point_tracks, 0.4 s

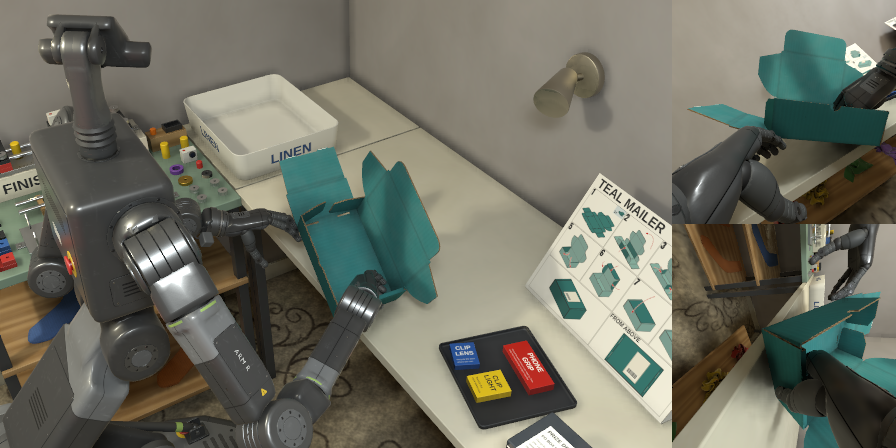R 98 175 1618, 62 30 72, -53 -51 67, 3, tips 19 53 122, 18 74 124, 3 69 123, -12 69 121, -28 72 109. L -127 57 1693, 57 67 48, -77 64 4, 80, tips 15 1 124, 22 -95 126, 3 -94 125, -12 -95 121, -27 -93 108. Base. Camera 1894, -2 -80 -60
0: (346.4, 291.2, 1.531)
1: (383.5, 307.7, 1.610)
2: (377.3, 301.4, 1.626)
3: (0.019, 0.053, 0.122)
4: (0.018, 0.074, 0.124)
5: (0.003, 0.069, 0.123)
6: (-0.012, 0.069, 0.121)
7: (-0.028, 0.072, 0.109)
10: (245.0, 212.3, 1.636)
11: (261.6, 262.2, 1.695)
12: (295.6, 234.1, 1.691)
13: (0.015, 0.001, 0.124)
14: (0.022, -0.095, 0.126)
15: (0.003, -0.094, 0.125)
16: (-0.012, -0.095, 0.121)
17: (-0.027, -0.093, 0.108)
base: (0.000, 0.000, 0.000)

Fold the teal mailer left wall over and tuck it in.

0: (347.0, 291.2, 1.531)
1: (383.6, 307.0, 1.611)
2: (378.2, 301.5, 1.625)
3: (0.024, 0.096, 0.087)
4: (0.020, 0.047, 0.117)
5: (0.005, 0.057, 0.119)
6: (-0.012, 0.065, 0.120)
7: (-0.028, 0.073, 0.109)
10: (225.9, 218.8, 1.628)
11: (243.4, 269.7, 1.683)
12: (277.7, 240.6, 1.682)
14: (0.022, -0.094, 0.126)
15: (0.004, -0.095, 0.126)
17: (-0.028, -0.096, 0.107)
